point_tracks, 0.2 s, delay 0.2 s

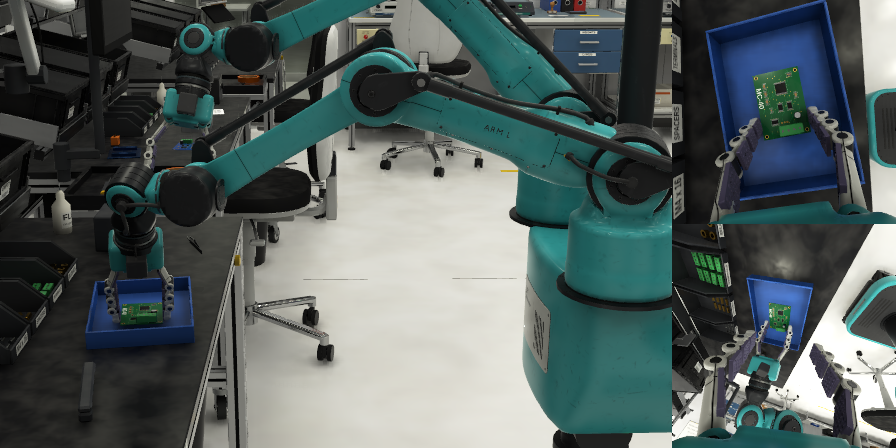R -283 -73 1753, -16 98 -15, 98 17 7, 81. L -326 144 1668, -7 77 64, 99 -5 16, 69. Camera 643, 0 -96 -29
0: (186.2, 116.2, 1.771)
1: (145.5, 176.8, 1.750)
2: (202.5, 186.6, 1.756)
10: (136.1, 255.9, 1.591)
11: (167.2, 307.7, 1.675)
12: (113.2, 311.0, 1.661)

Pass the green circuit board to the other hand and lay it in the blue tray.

10: (136.5, 259.9, 1.593)
11: (163.5, 311.7, 1.676)
12: (117.8, 314.5, 1.664)
